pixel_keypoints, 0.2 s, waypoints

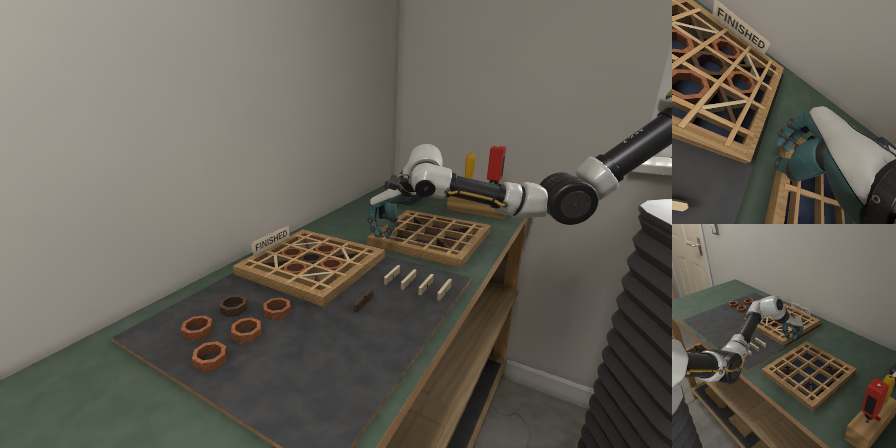R 124 22 1045, 2 93 36, -74 -23 63, 12, tips 15 33 124, 24 61 125, 6 60 125, -10 40 66, -21 39 59. Base. Camera 469, -2 -93 -36

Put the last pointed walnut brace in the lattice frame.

R544447490547515492540511489t500500500i500500500m499500500r500500500l500500500 B500500500
